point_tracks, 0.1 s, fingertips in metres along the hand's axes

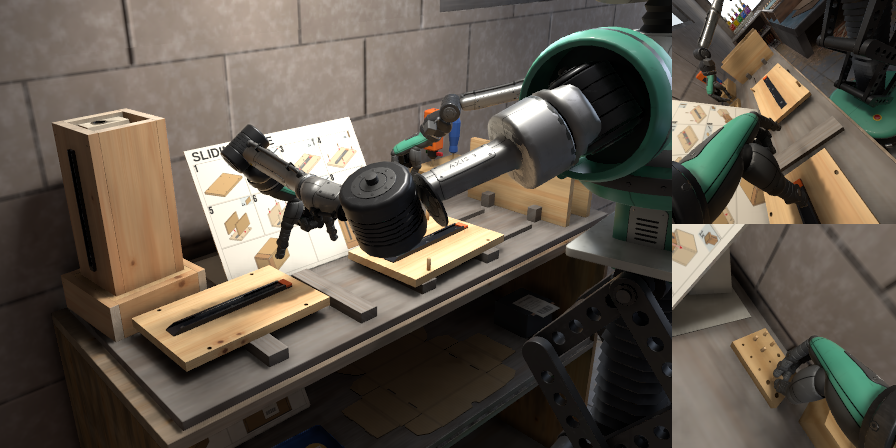R 177 -106 1656, 2 92 38, -91 -14 40, 0, tips 15 39 124, 24 53 125, 7 54 126, -10 41 62, -21 40 56. L -50 35 1178, 3 92 39, -79 25 -55, 72, tips 15 13 123, 15 -106 124, 6 -44 74, -10 -40 66, -21 -39 59. Base. Camera 1454, -3 -92 -38
0: (405.5, 135.3, 1.610)
1: (408.5, 181.7, 1.652)
2: (401.0, 180.8, 1.660)
3 thumb: (0.015, 0.039, 0.124)
4 index: (0.024, 0.053, 0.125)
5 middle: (0.007, 0.054, 0.126)
6 ring: (-0.010, 0.041, 0.062)
7 little: (-0.021, 0.040, 0.056)
10: (304.2, 179.7, 1.132)
11: (285.8, 249.6, 1.153)
12: (327.5, 235.8, 1.204)
13 thumb: (0.015, 0.013, 0.123)
14 index: (0.015, -0.106, 0.124)
15 middle: (0.006, -0.044, 0.074)
16 ring: (-0.010, -0.040, 0.066)
17 little: (-0.021, -0.039, 0.059)
base: (0.000, 0.000, 0.000)

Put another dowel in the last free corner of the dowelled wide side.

0: (411.6, 125.9, 1.575)
1: (414.8, 173.6, 1.617)
2: (407.1, 172.8, 1.625)
3 thumb: (0.015, 0.042, 0.123)
4 index: (0.023, 0.051, 0.125)
5 middle: (0.007, 0.052, 0.125)
7 little: (-0.021, 0.040, 0.055)
10: (304.3, 179.7, 1.132)
11: (285.9, 249.6, 1.153)
12: (327.6, 235.8, 1.204)
15 middle: (0.006, -0.043, 0.074)
